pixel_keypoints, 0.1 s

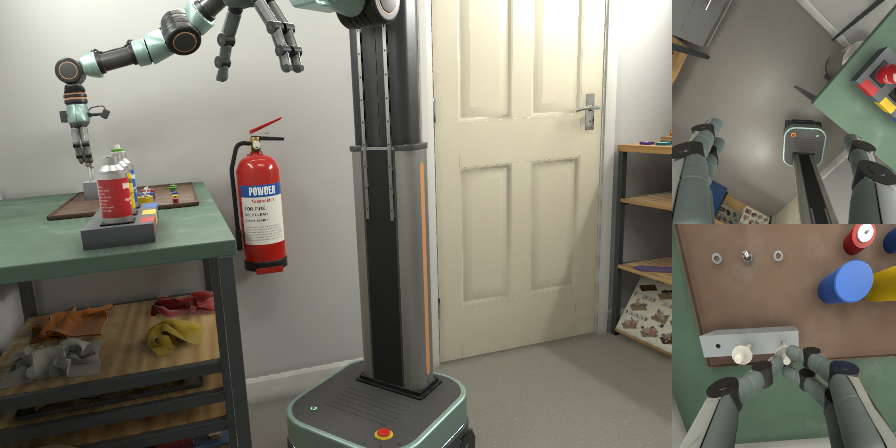R -702 -186 1535, 9 98 17, 28 14 -95, 0, tips 0 -9 145, 12 10 147, -12 5 145. L -120 -233 810, 6 98 20, -78 -7 62, 126, tips 0 75 145, 12 -74 147, -12 -74 147. Base. Camera 1058, -6 -98 -20

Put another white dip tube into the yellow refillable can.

R241316496249382496248381496t500504499i500494498m500500500 L411141500 B500500500
